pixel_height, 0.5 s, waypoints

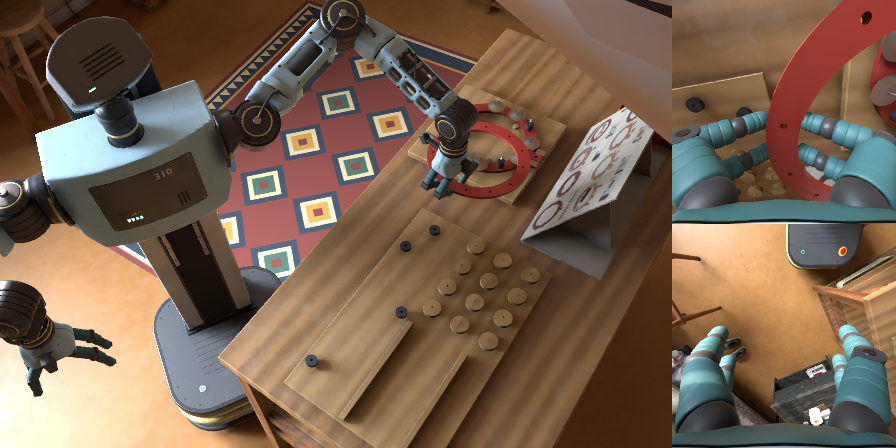R -550 1034 453, 0 100 0, 92 0 40, 112, tips 19 -66 131, 19 66 131, -19 66 131, -19 -66 131. L 176 1158 920, 0 100 0, 73 0 68, 22, tips 19 19 108, 19 -19 108, -19 -19 108, -19 20 108. Base. Camera 1248, -6 81 58, 100 7 0

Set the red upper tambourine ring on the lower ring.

R071366214t500500500r500500500 L461150085501500499486t500489493i500518487m500518487r500482487 B500500500
